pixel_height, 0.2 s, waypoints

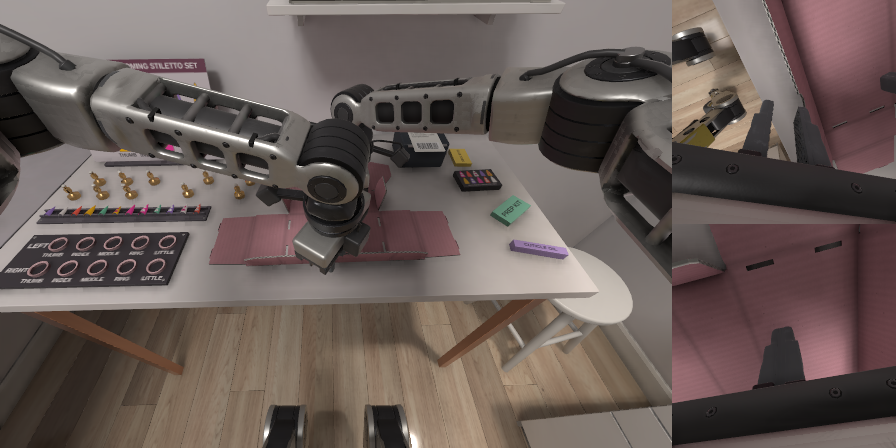R 32 404 377, 1 99 -13, 4 -13 -99, 0. L -4 355 228, -1 99 14, 53 -12 84, 23. Base. Head 0 50. Camera 451, 0 77 64, 100 0 0

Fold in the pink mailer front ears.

R366203085506496501511 L303254094499486498504 B500500500 E500500
